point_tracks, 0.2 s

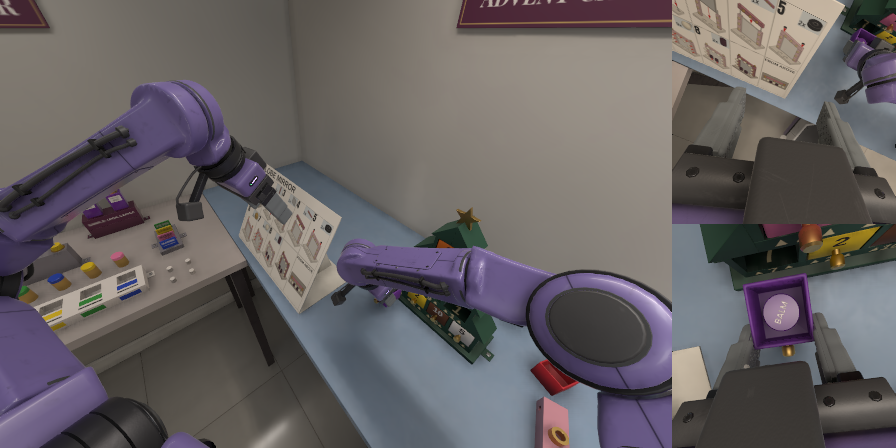R 123 185 653, 37 52 77, 61 49 -62, 53. L -129 -32 470, 28 46 84, 80 37 -47, 72. Base. Camera 1467, 0 -78 -62
0: (369.1, 276.2, 0.560)
1: (371.2, 283.1, 0.675)
2: (391.0, 301.3, 0.630)
10: (227.5, 165.8, 0.369)
11: (285.0, 215.2, 0.448)
12: (252.9, 198.7, 0.491)
base: (0.000, 0.000, 0.000)

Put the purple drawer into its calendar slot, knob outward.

0: (371.4, 273.8, 0.567)
1: (373.4, 280.9, 0.682)
2: (392.5, 298.2, 0.638)
10: (227.5, 165.8, 0.368)
11: (285.0, 215.2, 0.448)
12: (252.9, 198.7, 0.491)
